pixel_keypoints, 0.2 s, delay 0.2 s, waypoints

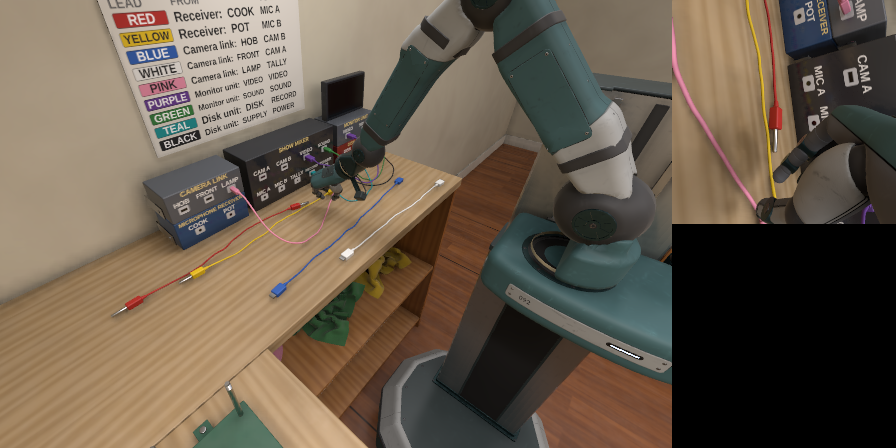R -23 -80 909, 8 41 91, -98 -11 14, 9, tips 15 30 124, 16 64 126, 7 43 75. Base. Camera 540, 0 -79 -62

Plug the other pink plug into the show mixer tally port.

R486436519498469516485467517t500499500i500500500m500500500 B501500500
